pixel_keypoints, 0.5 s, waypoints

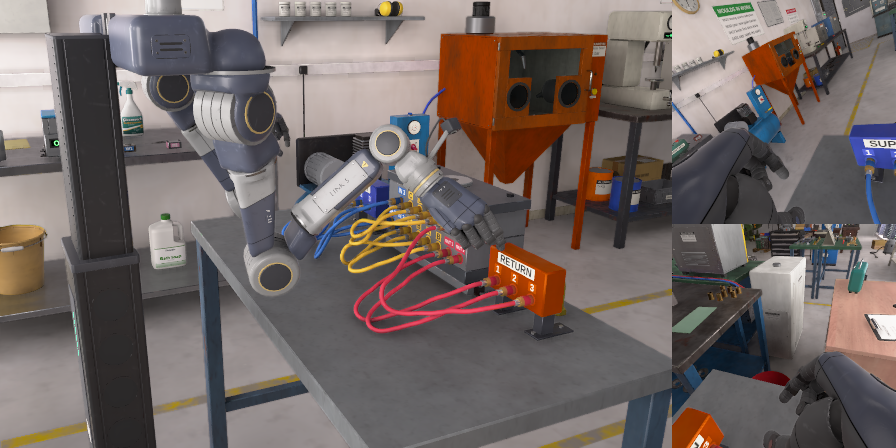R 265 27 1133, 56 68 48, 40 28 -87, 19, tips 15 23 124, 15 71 125, 6 43 74, -10 40 66, -22 39 60. L -147 -214 1829, 37 80 47, -36 59 -73, 19, tips 15 -23 124, 15 -71 126, 7 -44 74, -10 -41 66, -22 -39 59. Base. Camera 1445, 0 -95 -31

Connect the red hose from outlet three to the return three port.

R618447497645515495657524499t500500499i500500500m500500500r500500500l501500500 L429327500443390498450378502t500500500i500500500m500500500r500500500l500500500 B500500500
